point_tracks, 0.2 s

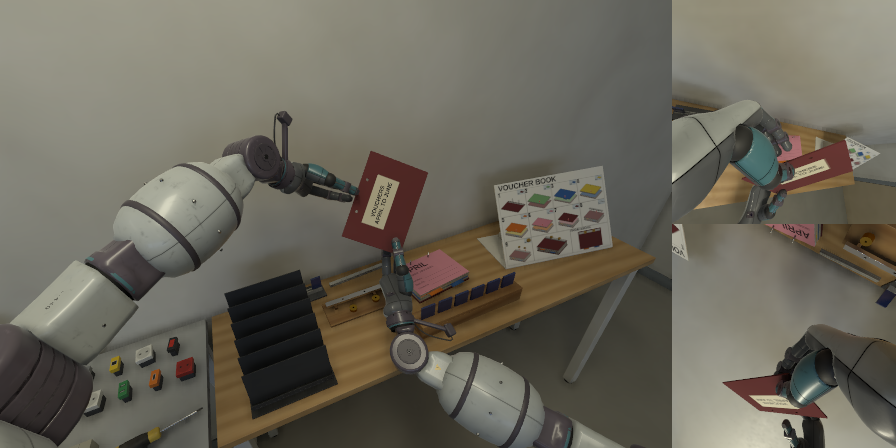R 144 50 783, -9 -99 -12, -13 -11 98, 0, tips 22 47 152, 34 64 154, 9 64 153. L 29 -78 755, 94 26 21, 22 -4 -97, 22, tips 22 -36 153, 33 -78 154, 9 -80 154. Base. Camera 822, -10 -83 -55
0: (396.6, 289.9, 0.798)
1: (394.5, 243.9, 0.773)
2: (392.0, 242.5, 0.793)
3: (0.022, 0.047, 0.152)
4: (0.034, 0.064, 0.154)
5: (0.009, 0.064, 0.153)
10: (298.6, 175.8, 0.731)
11: (349.7, 189.1, 0.735)
12: (345.1, 191.7, 0.776)
13: (0.022, -0.036, 0.153)
14: (0.033, -0.078, 0.154)
15: (0.009, -0.080, 0.154)
base: (0.000, 0.000, 0.000)

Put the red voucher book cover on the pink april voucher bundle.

0: (399.6, 291.2, 0.800)
1: (398.2, 244.8, 0.780)
2: (395.8, 243.7, 0.800)
3: (0.025, 0.073, 0.141)
4: (0.030, 0.050, 0.148)
5: (0.008, 0.054, 0.148)
10: (284.6, 174.5, 0.718)
11: (336.4, 190.0, 0.724)
12: (331.5, 192.0, 0.769)
13: (0.021, -0.034, 0.153)
14: (0.033, -0.081, 0.155)
15: (0.009, -0.082, 0.154)
